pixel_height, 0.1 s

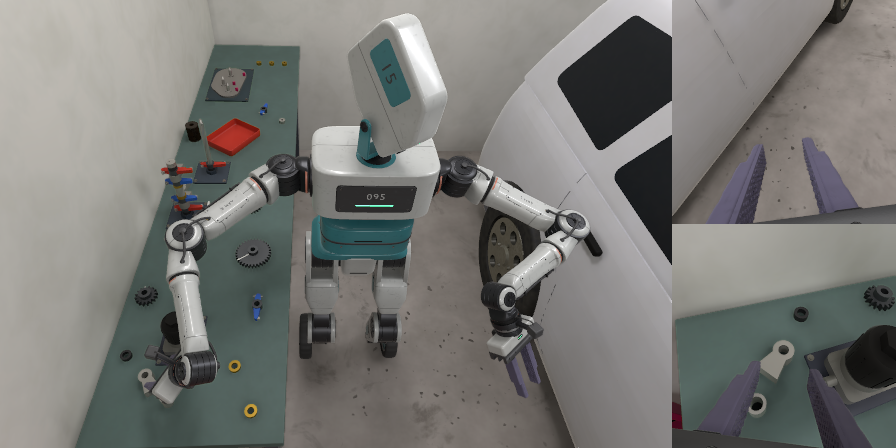R -396 1030 418, -58 77 26, 40 0 92, 55. L 518 1015 402, 41 76 -49, -77 0 -64, 44. Base. Camera 1129, 3 74 67, 100 -4 0

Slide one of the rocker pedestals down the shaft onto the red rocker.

R150372095500518501500 L527384114500500500500 B500500500
